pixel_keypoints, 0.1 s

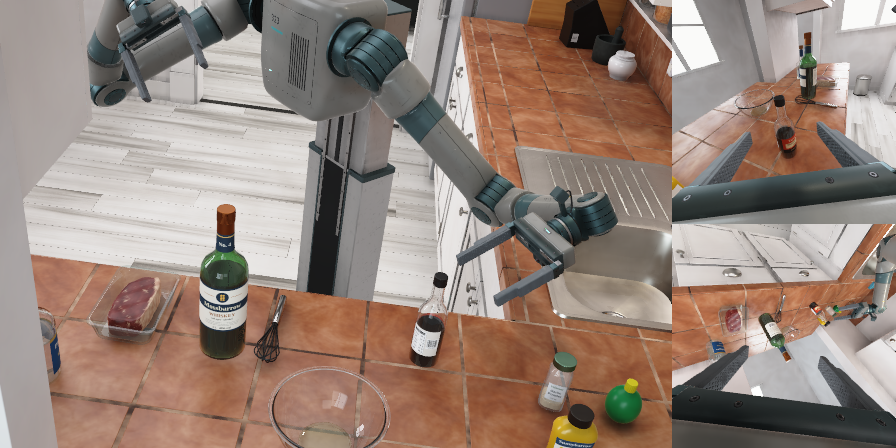R -330 -295 1537, 40 87 -27, 87 -46 -19, 128. L 274 101 1425, -87 46 -14, -40 -53 74, 119. Camera 1005, 10 -83 -54

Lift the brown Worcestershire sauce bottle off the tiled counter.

R318212491313314501368256489 L684564512613577512652643513
